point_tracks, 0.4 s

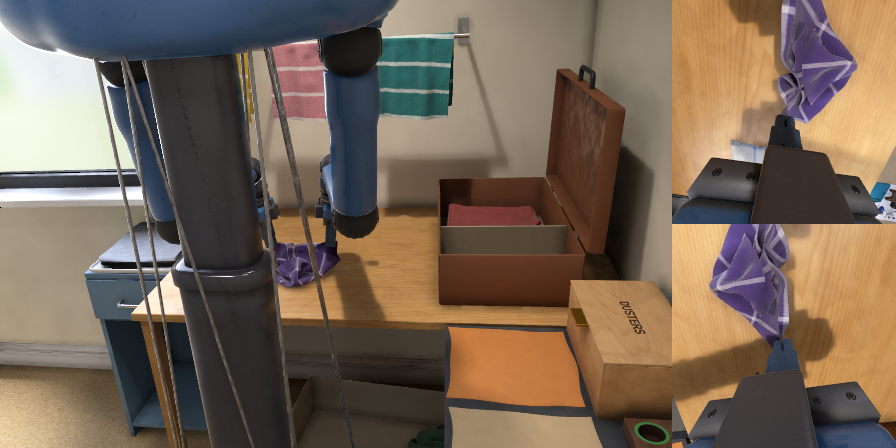R -16 49 1626, -5 89 46, -4 -46 89, 2. L -185 54 1648, 22 88 42, -24 46 -85, 2. Base. Camera 1516, -8 -92 -38
0: (331.6, 201.6, 1.571)
1: (329.5, 242.2, 1.616)
2: (329.3, 238.4, 1.635)
10: (258.5, 204.1, 1.598)
11: (268.6, 243.8, 1.638)
12: (271.2, 240.0, 1.657)
base: (0.000, 0.000, 0.000)

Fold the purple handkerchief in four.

0: (335.4, 183.2, 1.556)
1: (334.0, 223.0, 1.612)
2: (334.1, 219.0, 1.629)
10: (255.9, 186.0, 1.589)
11: (267.0, 224.6, 1.640)
12: (269.1, 220.8, 1.657)
